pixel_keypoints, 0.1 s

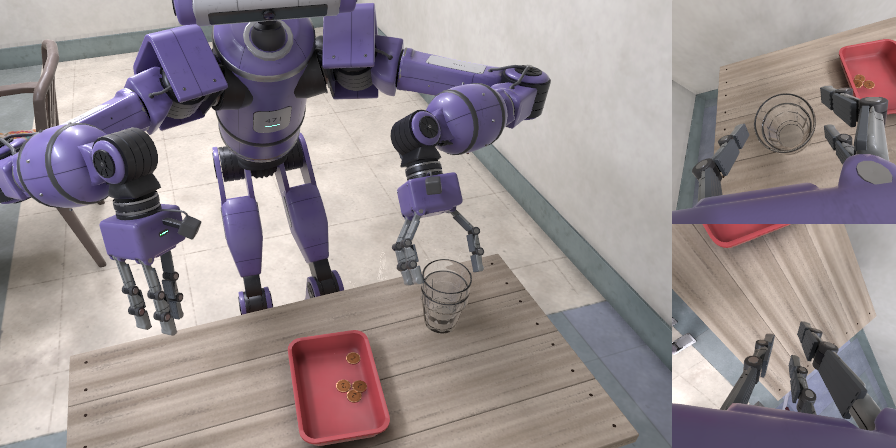R -264 136 912, 12 93 34, -49 36 -80, 30. L 188 83 1016, 19 98 -10, -97 17 -19, 106. Camera 833, -1 -77 -64

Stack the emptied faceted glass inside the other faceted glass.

R311523500341618502316643498 L593468500574580501639560500
